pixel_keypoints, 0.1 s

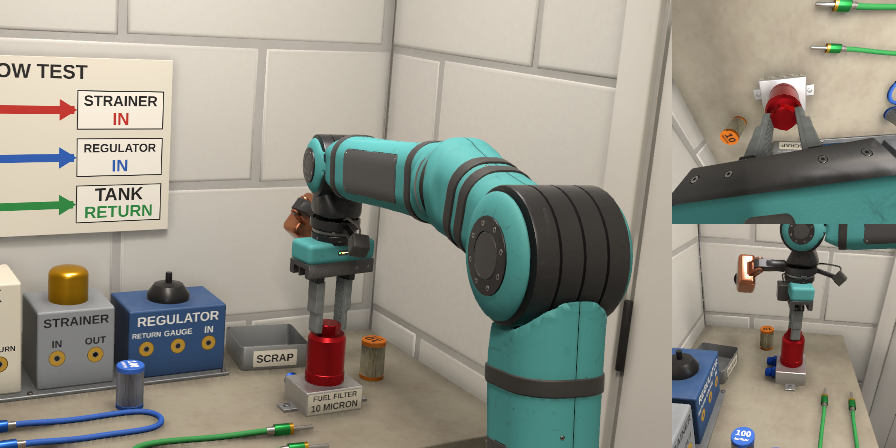R -11 138 1457, -7 97 22, -81 7 -59, 31. Camera 580, 7 -97 -22

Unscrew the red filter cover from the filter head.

R497521500496638500487648498
